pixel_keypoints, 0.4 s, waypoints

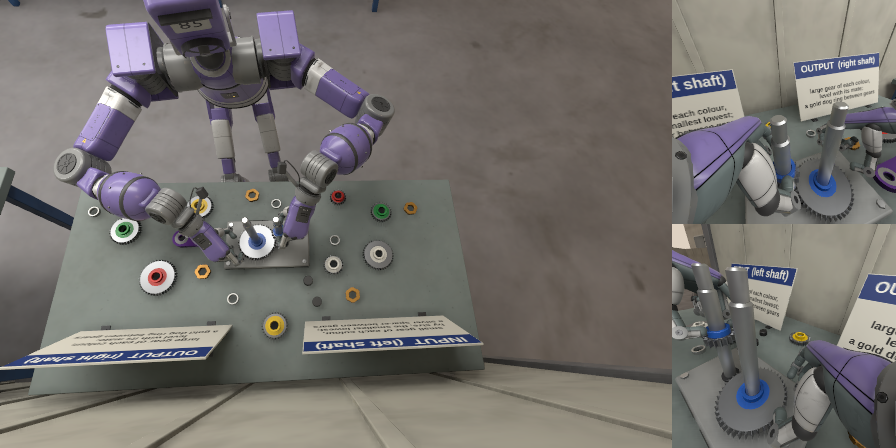R -276 64 906, 39 12 91, 43 85 -30, 29, tips 16 17 107, 16 77 108, 6 43 74, -10 40 66. L -155 23 863, -54 30 79, -1 -94 35, 17, tips 19 -24 107, 19 -67 108, 6 -45 63, -10 -43 56. Base. Camera 944, 6 -35 -93

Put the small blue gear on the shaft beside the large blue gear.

R372527499401523498405541501t500500500i501500500m500500500r500500500 L463503570445516560444527566t499487495i502514493m500500500r500501500 B500500500
